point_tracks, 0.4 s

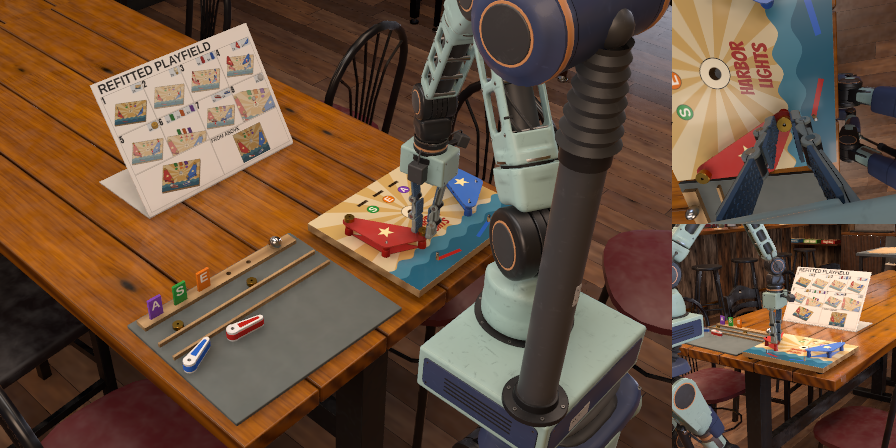R 174 1 1746, 0 79 61, 80 37 -47, 20. Base. Camera 1154, 0 -79 -61
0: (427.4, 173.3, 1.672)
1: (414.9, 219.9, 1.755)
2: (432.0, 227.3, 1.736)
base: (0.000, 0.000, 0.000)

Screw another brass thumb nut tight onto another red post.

0: (426.9, 173.6, 1.672)
1: (420.7, 218.7, 1.758)
2: (425.4, 229.1, 1.732)
